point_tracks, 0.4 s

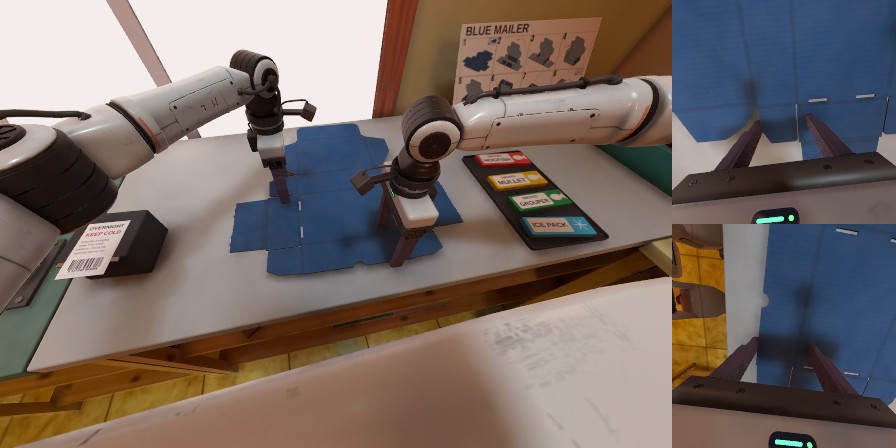R 116 37 486, 0 59 81, -16 -79 59, 92. L -136 -100 585, -1 57 82, 21 80 -56, 82. Base. Head -14 54. Camera 429, 0 -59 -81
0: (401.5, 203.2, 0.390)
1: (396.7, 263.2, 0.453)
2: (381.0, 219.6, 0.519)
10: (272.6, 145.5, 0.487)
11: (284.4, 199.4, 0.557)
12: (281.3, 171.6, 0.614)
base: (0.000, 0.000, 0.000)
head: (-0.237, 0.942)

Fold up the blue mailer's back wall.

0: (396.8, 192.9, 0.406)
1: (396.8, 257.8, 0.449)
2: (380.4, 221.1, 0.528)
10: (273.7, 153.3, 0.477)
11: (285.7, 202.2, 0.565)
12: (281.7, 170.9, 0.606)
head: (-0.239, 0.941)
